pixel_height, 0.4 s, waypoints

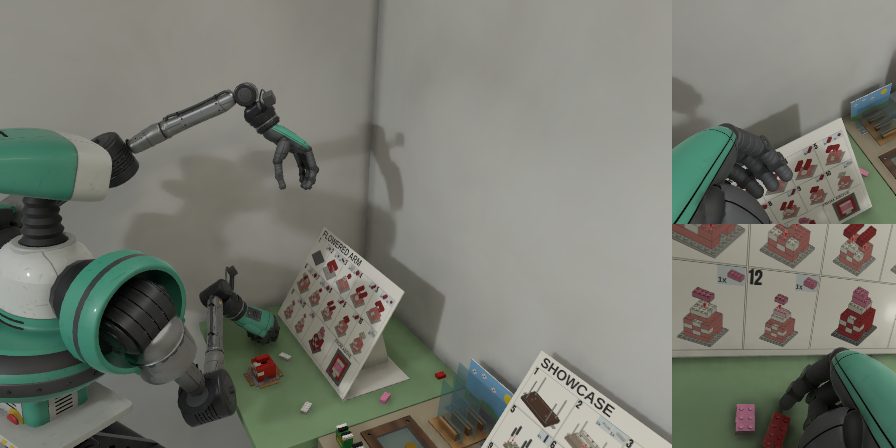R -174 861 1248, 0 94 35, 100 2 -5, 24, tips 15 22 124, 15 76 126, 6 45 66, -10 42 58, -22 41 53. L -79 379 1146, 5 94 -35, -91 -10 -40, 45, tips 15 -17 124, 21 -77 125, 4 -77 125, -13 -77 122, -28 -80 109. Base. Camera 878, 1 38 92, 100 -3 0

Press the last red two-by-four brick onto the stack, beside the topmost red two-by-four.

R262330035471500500499t500499500i500498500m500500507r500499505l500500503 L294183500500500500501t500500500i500500500m500500500l500500500 B500500500
